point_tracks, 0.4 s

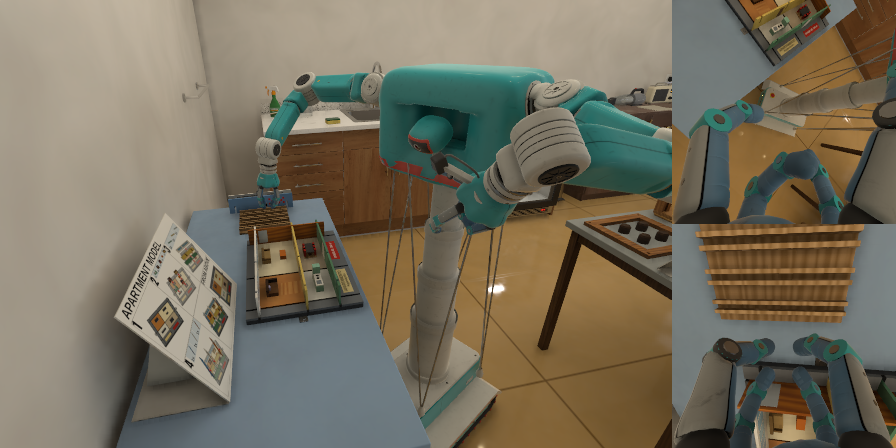R -256 -75 1394, -8 90 43, 84 30 -46, 28, tips 0 -21 123, 21 0 123, 0 21 123, -22 0 123. L 199 -1 615, -21 40 89, -30 -89 33, 72, tips 0 102 102, 33 0 123, 0 17 79, -33 0 123. Base. Camera 681, -2 -89 -46
0: (267.3, 172.6, 1.342)
1: (262.4, 201.3, 1.405)
2: (272.1, 204.9, 1.382)
3: (0.000, -0.021, 0.123)
4: (0.021, 0.000, 0.123)
5: (0.000, 0.021, 0.123)
6: (-0.022, 0.000, 0.123)
10: (498.1, 187.4, 0.508)
11: (443.6, 198.7, 0.630)
12: (466.2, 247.9, 0.599)
13: (0.000, 0.102, 0.102)
14: (0.033, 0.000, 0.123)
15: (0.000, 0.017, 0.079)
16: (-0.033, 0.000, 0.123)
base: (0.000, 0.000, 0.000)

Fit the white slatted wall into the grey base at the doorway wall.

0: (260.5, 164.8, 1.424)
1: (256.0, 192.1, 1.488)
2: (265.0, 195.3, 1.465)
3: (0.000, -0.022, 0.123)
4: (0.020, 0.000, 0.123)
